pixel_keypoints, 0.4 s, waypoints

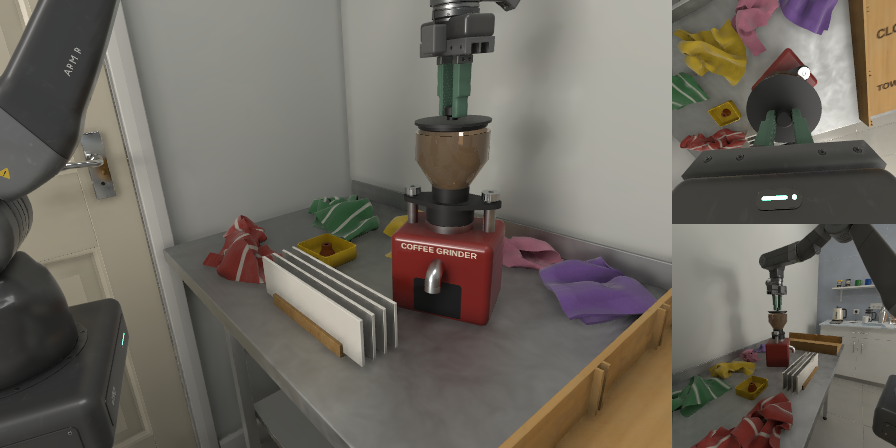R 174 -172 623, 7 93 35, 36 30 -88, 23. Base. Camera 396, -7 -93 -35

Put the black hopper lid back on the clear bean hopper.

R616205507607335503622337510 B500500500
